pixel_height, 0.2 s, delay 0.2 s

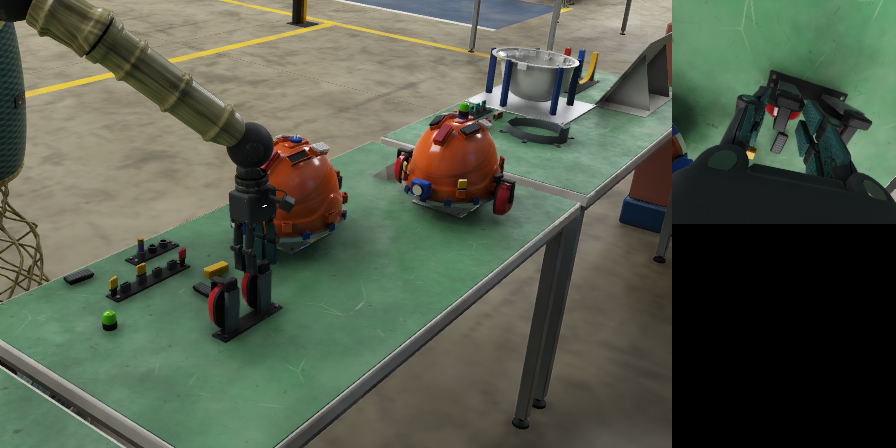R -116 760 1412, 6 100 -4, -59 1 -81, 45. Base. Camera 875, 2 43 90, 100 -5 0

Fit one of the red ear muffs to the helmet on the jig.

R255257116500500500455 B500500500
